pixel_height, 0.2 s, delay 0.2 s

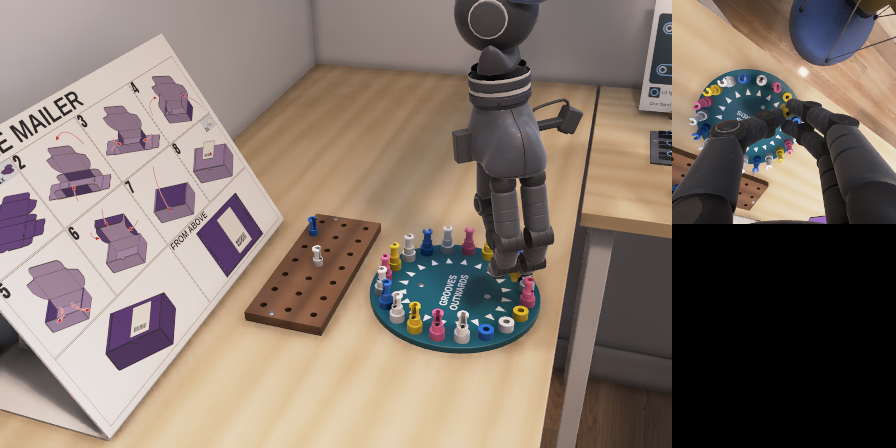R 165 453 642, 10 99 -10, 18 -12 -98, 0, tips 0 -9 176, 15 11 179, -15 7 176. Base. Camera 538, -3 53 85, 100 5 0

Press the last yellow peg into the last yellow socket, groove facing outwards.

R515277062498515499500t500507497i500491496m500500499 B500500500
